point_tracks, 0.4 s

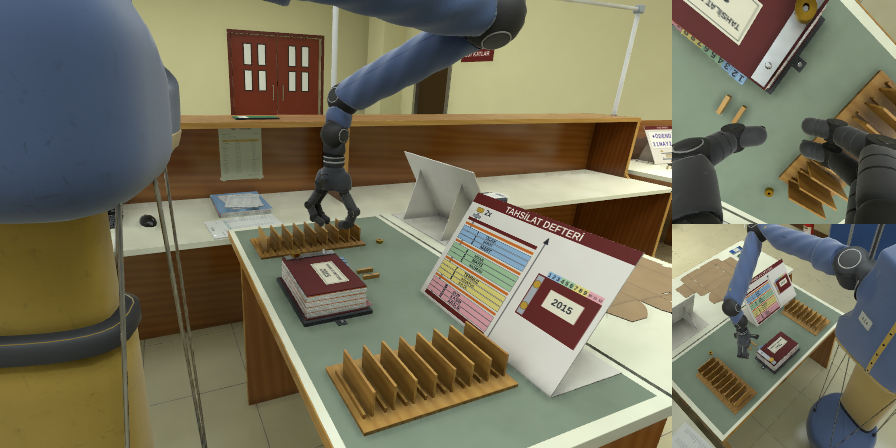R -11 5 1215, -3 94 33, -83 -20 52, 39, tips 0 -32 159, 15 30 160, -15 30 161. Base. Camera 1333, 3 -94 -33
0: (332.4, 184.7, 1.175)
1: (339.8, 226.9, 1.200)
2: (323.1, 222.7, 1.230)
3: (0.000, -0.032, 0.159)
4: (0.015, 0.030, 0.160)
5: (-0.015, 0.030, 0.161)
base: (0.000, 0.000, 0.000)

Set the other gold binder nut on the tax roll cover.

0: (340.7, 182.4, 1.202)
1: (349.0, 222.7, 1.234)
2: (330.0, 220.4, 1.249)
3: (0.000, -0.031, 0.159)
4: (0.015, 0.029, 0.160)
5: (-0.015, 0.030, 0.160)
